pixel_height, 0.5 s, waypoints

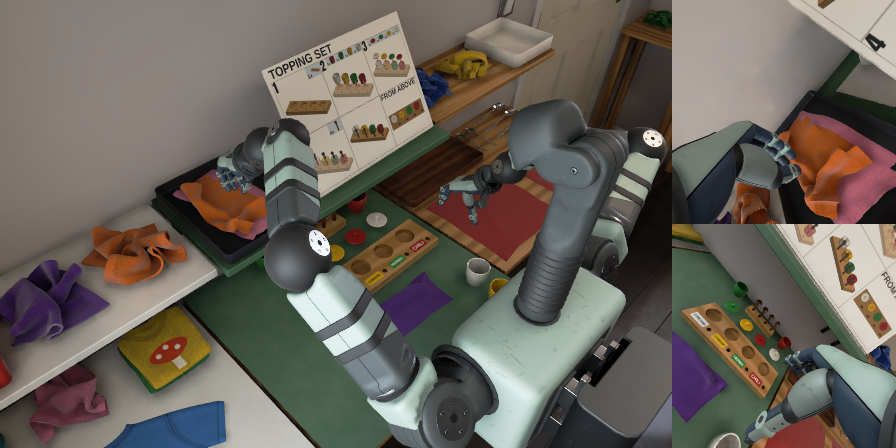R 280 886 983, 0 100 -1, -68 0 74, 81, tips 13 -11 103, 18 87 105, 3 90 106, -10 91 103. L -198 710 867, -9 99 10, 67 13 -73, 6, tips 12 -30 105, 18 -49 105, 3 -49 105, -11 -49 102. Base. Camera 1165, -1 69 73, 100 1 0

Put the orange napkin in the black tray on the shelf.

R456210280500500500499t500500501i500501500m500499500r500500500 L243186443494500495507t500505500i500495500m500495500r500495500
